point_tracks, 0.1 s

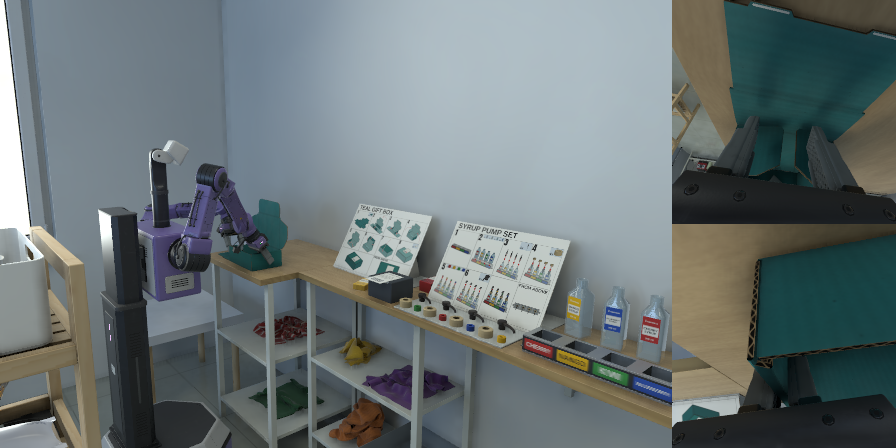R -288 155 2201, 46 77 45, -60 -11 79, 14. L -467 114 2405, 32 91 -26, 80 -11 59, 54. Base. Camera 602, 0 -98 -19
0: (253.2, 238.0, 2.147)
1: (269.9, 259.6, 2.188)
2: (266.1, 258.3, 2.214)
10: (228.7, 224.1, 2.436)
11: (242.6, 246.3, 2.426)
12: (228.2, 248.5, 2.383)
base: (0.000, 0.000, 0.000)

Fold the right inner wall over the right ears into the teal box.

0: (253.1, 239.1, 2.150)
1: (269.6, 260.7, 2.192)
2: (266.3, 259.6, 2.215)
10: (228.6, 226.0, 2.441)
11: (243.0, 247.7, 2.428)
12: (228.6, 249.9, 2.384)
